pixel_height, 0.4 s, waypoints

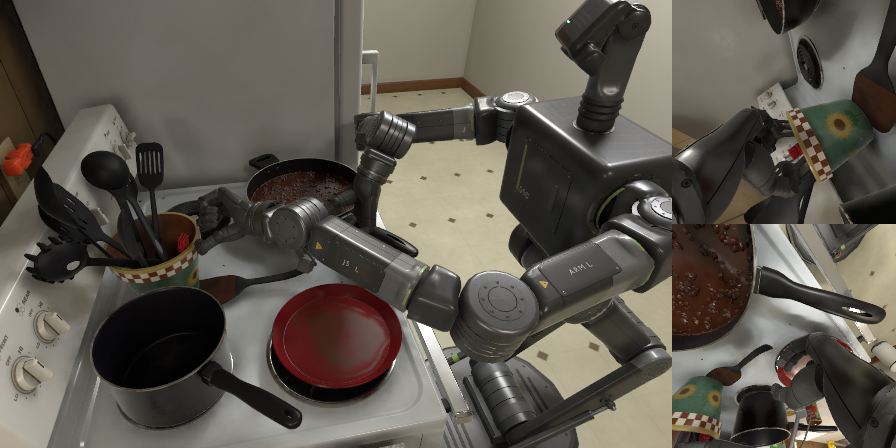R -26 524 661, -85 37 -37, 43 90 -7, 26, tips 15 26 124, 23 67 125, 6 67 125, -10 41 66, -22 39 59. L -251 486 605, -93 33 -18, 19 0 -98, 27, tips 16 -17 107, 16 -77 107, 6 -43 74, -10 -40 66, -21 -39 59. Camera 655, 0 61 79, 100 0 0

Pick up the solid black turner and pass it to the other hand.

R322246088525506491499t500500500i500499500m500499500r500500500l501500501 L193234170500500500499t500500500i500500500m500500500r500500500l500500500
